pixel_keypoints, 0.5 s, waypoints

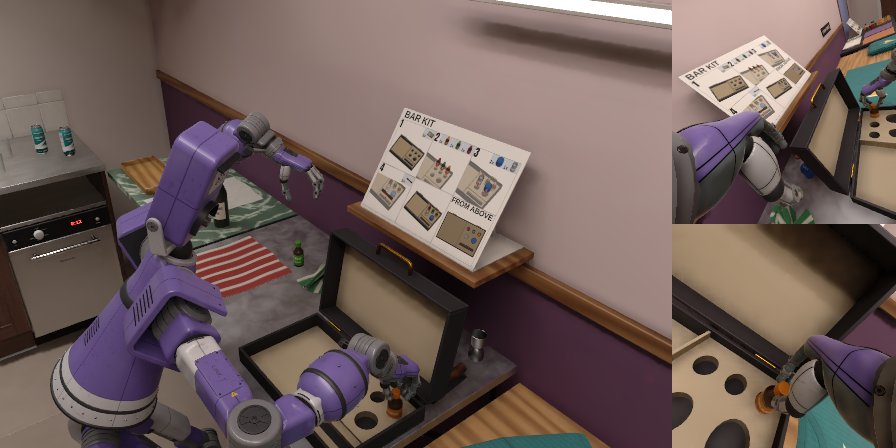R 140 391 1324, 0 86 52, 79 -32 53, 20, tips 15 28 124, 21 62 126, 4 63 125, -12 57 122. L -93 -79 1557, 14 91 39, -98 7 19, 60, tips 15 -9 124, 21 -84 126, 4 -84 125, -12 -85 122. Base. Camera 1077, 0 -88 -48

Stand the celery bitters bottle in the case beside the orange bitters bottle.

R561691500551755498566741502t500497500i500507499m500505500r500512500 L458393500456457498475455502t500490500i500512500m500512500r500511500 B500500500
